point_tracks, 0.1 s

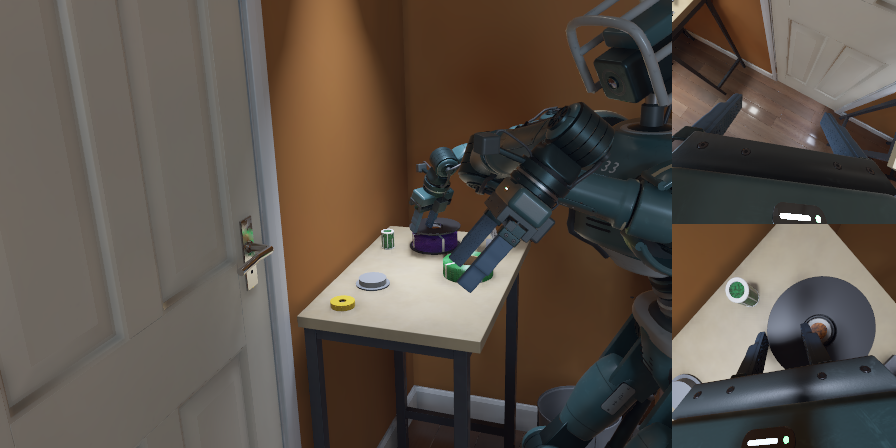R 234 4 1956, -20 77 60, 80 -23 55, 46. L 160 53 893, -62 76 20, 8 -19 98, 110. Base. Camera 719, -6 -94 -32
0: (433.3, 189.0, 1.883)
1: (412.0, 227.2, 1.937)
2: (429.9, 221.6, 1.974)
10: (528.6, 191.5, 0.869)
11: (458.9, 253.6, 0.957)
12: (469.4, 280.1, 0.829)
base: (0.000, 0.000, 0.000)

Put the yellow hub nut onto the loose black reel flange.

0: (433.3, 189.0, 1.883)
1: (409.9, 227.8, 1.933)
2: (431.9, 221.0, 1.978)
